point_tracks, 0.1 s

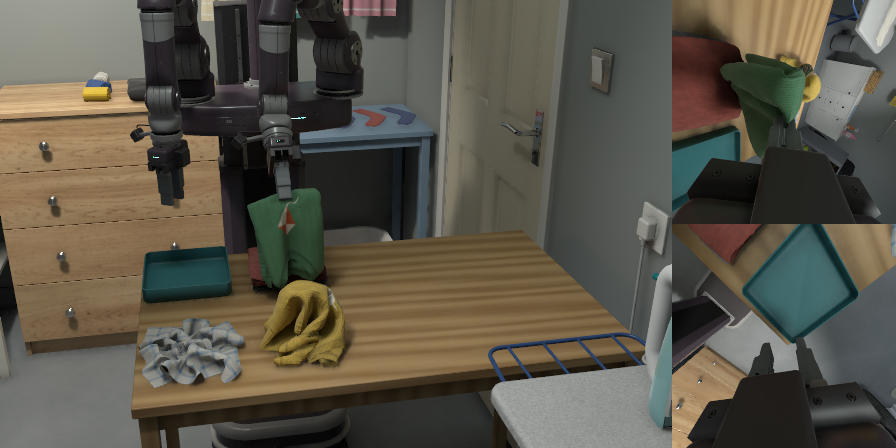R -368 -62 1758, 1 92 39, -34 37 -86, 34. L -109 -59 1666, 14 91 -39, 12 -41 -91, 4. Base. Camera 792, -1 -92 -38
0: (166.5, 144.4, 1.711)
1: (177.8, 191.5, 1.782)
2: (165.1, 199.7, 1.735)
10: (277.5, 146.3, 1.713)
11: (284.2, 192.8, 1.655)
12: (283.6, 197.8, 1.677)
base: (0.000, 0.000, 0.000)

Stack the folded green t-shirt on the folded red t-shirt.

0: (166.6, 144.3, 1.712)
1: (177.8, 191.4, 1.782)
2: (165.1, 199.6, 1.735)
10: (276.9, 147.0, 1.731)
11: (283.5, 193.5, 1.675)
12: (283.0, 197.6, 1.693)
